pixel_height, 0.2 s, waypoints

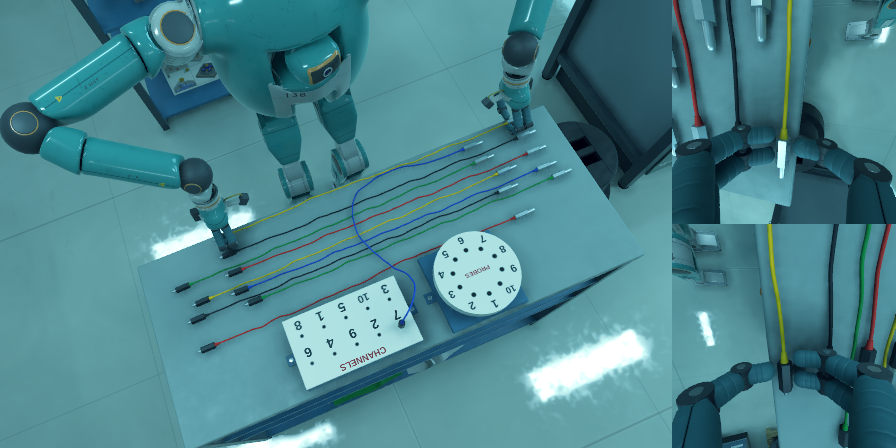R -340 1120 423, 3 98 -19, 36 -19 -91, 17, tips 0 -17 129, 12 16 130, -12 17 131. L 356 1120 705, 12 98 -15, -37 19 91, 16, tips 0 17 129, 12 -16 130, -12 -16 130. Base. Camera 1121, -7 93 37, 100 7 0

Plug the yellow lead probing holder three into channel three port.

R226235001500500500491t500503501i500496500m500496500 L509123001500500500491t500496501i500504500m500504500 B500500500
